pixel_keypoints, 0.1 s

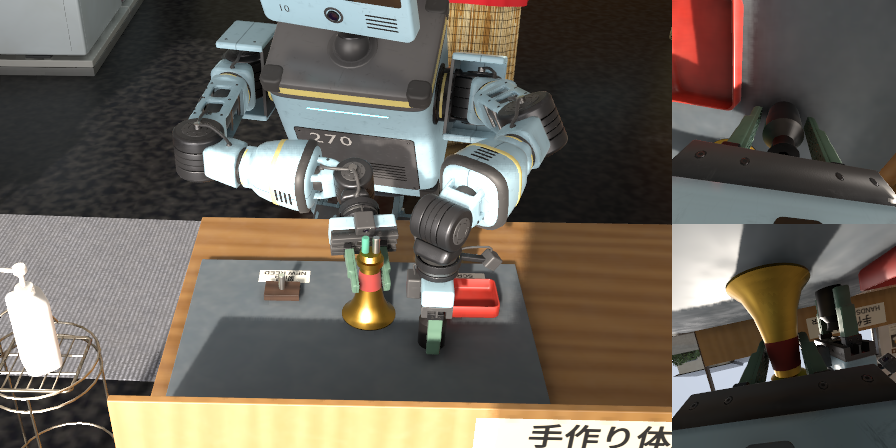R 56 95 1408, 11 80 -60, 99 -6 10, 40. L 154 172 1385, 0 84 54, -6 54 -84, 60. Base. Camera 933, 0 -84 -54

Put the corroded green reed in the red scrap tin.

R524500500519589501548586500 L599569500595684500594636500 B500500500
